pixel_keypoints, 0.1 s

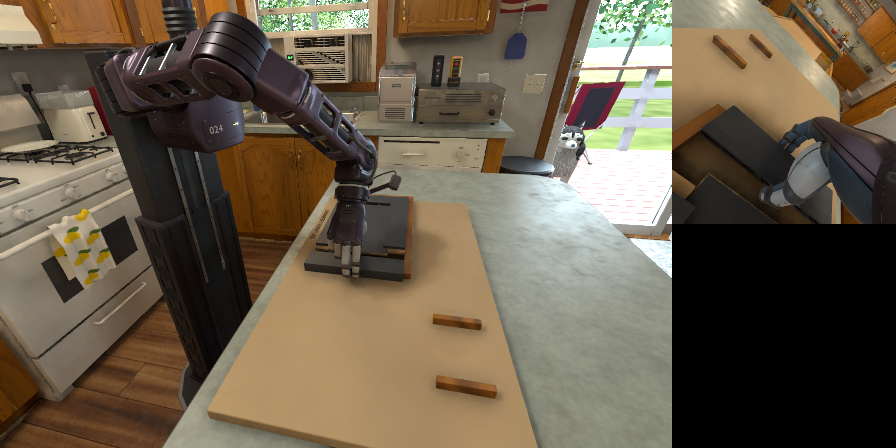R 36 73 620, 5 83 55, -23 55 -81, 53, tips 13 6 105, 20 72 105, 5 72 105, -8 34 56, -18 33 50. Base. Camera 400, -3 -88 -48

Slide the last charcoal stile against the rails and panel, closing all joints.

R512478471518531488512569505t500500500i500500500m500501500r500500500l500500500 B500500500
